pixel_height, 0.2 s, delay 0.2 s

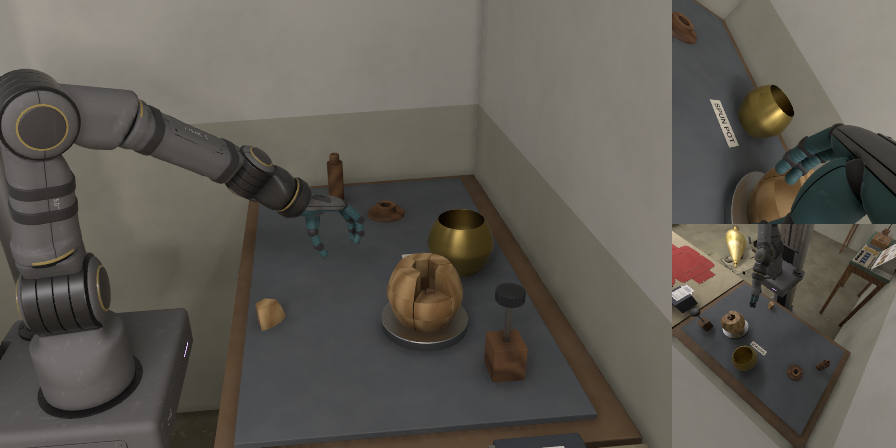R -24 531 953, 23 97 -1, 86 -20 47, 47, tips 13 10 105, 17 69 106, 4 69 106. Base. Camera 694, -2 46 89, 100 5 0

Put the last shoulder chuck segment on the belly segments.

R314243164504540501501t500500500i500499500m500500500 B500500500
